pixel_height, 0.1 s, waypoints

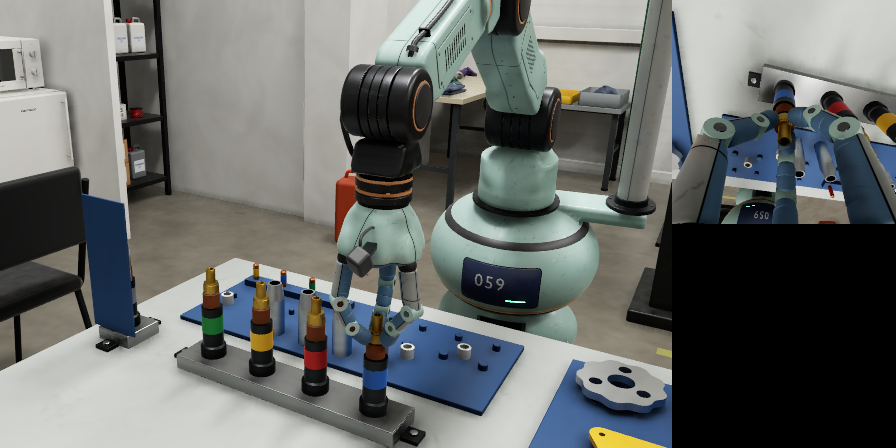R 53 346 664, 0 100 0, -68 0 74, 13, tips 0 -14 146, 14 5 146, -10 9 146. Base. Camera 469, 1 32 95, 100 -2 0

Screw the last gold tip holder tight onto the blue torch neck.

R376328124500507500499t500521488i469489479m522479481 B500500500
